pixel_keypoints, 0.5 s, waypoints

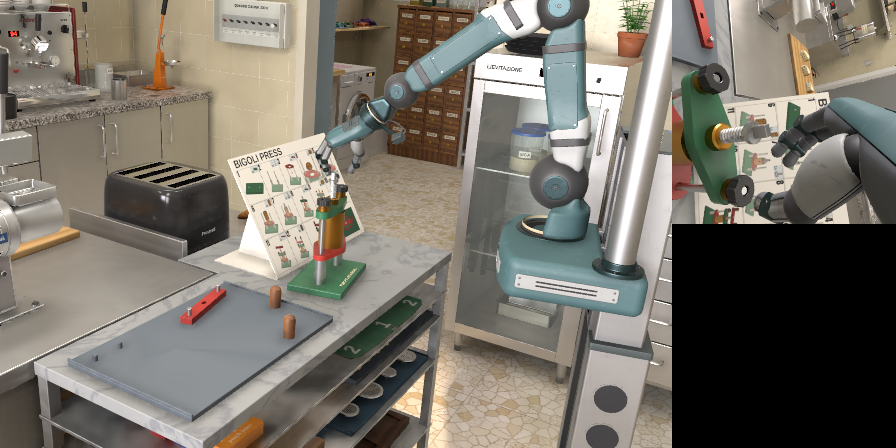R 8 -128 1608, -10 72 69, -99 -2 -12, 38, tips 15 20 124, 24 73 125, 7 73 125. Base. Camera 670, 6 -94 -33

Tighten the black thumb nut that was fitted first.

R502365439503426450475428439t500499500i500500500m500500501 B500500500
